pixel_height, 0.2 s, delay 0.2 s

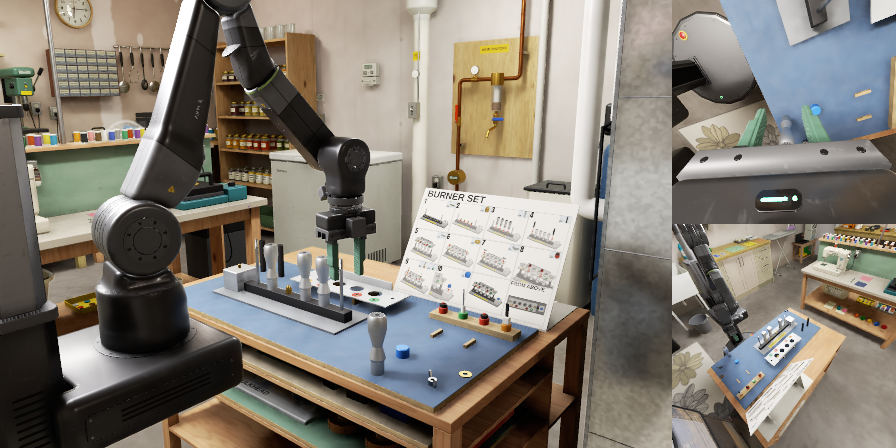R 14 339 1059, 0 100 0, 84 0 54, 47. Base. Camera 524, 0 22 97, 100 2 0

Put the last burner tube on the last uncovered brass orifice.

R372289171499500500500
